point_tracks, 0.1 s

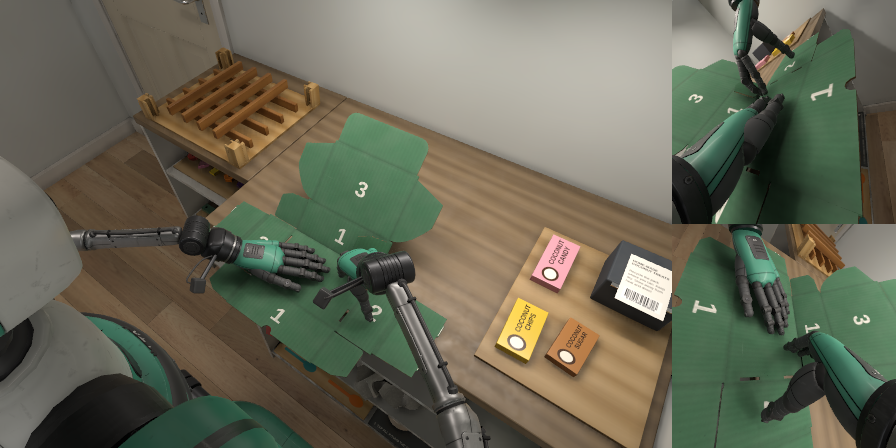R 38 135 823, 9 66 75, -41 -66 63, 96, tips 15 -12 123, 21 102 125, 4 107 125, -12 106 122, -28 105 102. L -116 134 915, 31 60 74, -95 16 27, 30, tips 55 -104 74, 27 -143 97, 4 -154 101, -18 -145 98, -39 -123 85. Base. Camera 1610, -5 -63 -78
0: (350.6, 254.9, 0.733)
1: (367.6, 314.4, 0.786)
2: (342.1, 269.6, 0.859)
3: (0.015, -0.012, 0.123)
4: (0.021, 0.102, 0.125)
5: (0.004, 0.107, 0.125)
6: (-0.012, 0.106, 0.122)
7: (-0.028, 0.105, 0.102)
10: (257.9, 254.1, 0.826)
11: (272.1, 285.0, 0.922)
12: (292.7, 282.3, 0.908)
13: (0.055, -0.104, 0.074)
14: (0.027, -0.143, 0.097)
15: (0.004, -0.154, 0.101)
16: (-0.018, -0.145, 0.098)
17: (-0.039, -0.123, 0.085)
base: (0.000, 0.000, 0.000)

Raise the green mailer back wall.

0: (351.3, 254.1, 0.735)
1: (368.1, 313.6, 0.789)
2: (342.6, 269.0, 0.862)
4: (0.021, 0.105, 0.124)
6: (-0.013, 0.108, 0.121)
10: (261.8, 258.8, 0.842)
11: (272.4, 289.2, 0.935)
12: (287.1, 288.3, 0.929)
13: (0.056, -0.104, 0.074)
14: (0.027, -0.133, 0.106)
15: (0.004, -0.126, 0.123)
16: (-0.017, -0.138, 0.104)
